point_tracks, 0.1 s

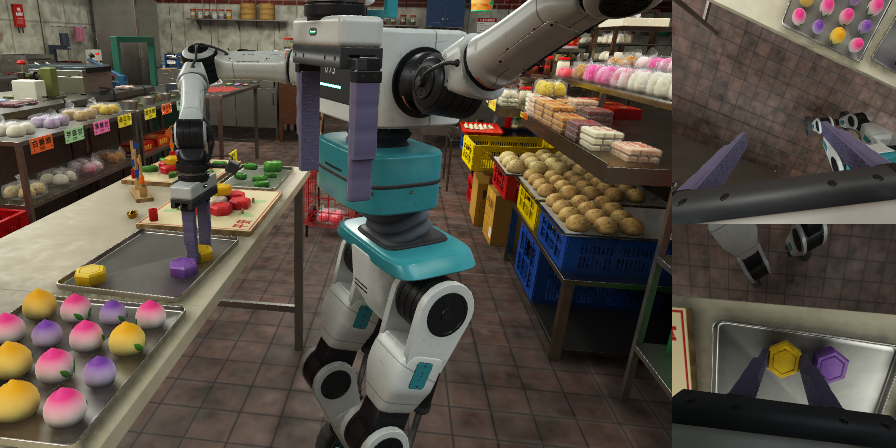R -301 61 1138, -2 94 34, -19 33 -93, 53. L -5 -58 591, -3 94 33, -42 -31 85, 128. Base. Camera 467, 2 -94 -34
0: (194.5, 198.5, 1.098)
1: (205.2, 244.7, 1.172)
2: (191.0, 257.0, 1.104)
10: (332.8, 62.8, 0.551)
11: (306.4, 159.0, 0.654)
12: (359.8, 189.2, 0.528)
base: (0.000, 0.000, 0.000)

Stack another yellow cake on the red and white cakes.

0: (194.5, 198.1, 1.097)
1: (205.1, 244.4, 1.170)
2: (191.1, 256.5, 1.105)
10: (332.4, 62.9, 0.551)
11: (306.1, 159.0, 0.654)
12: (359.4, 189.2, 0.528)
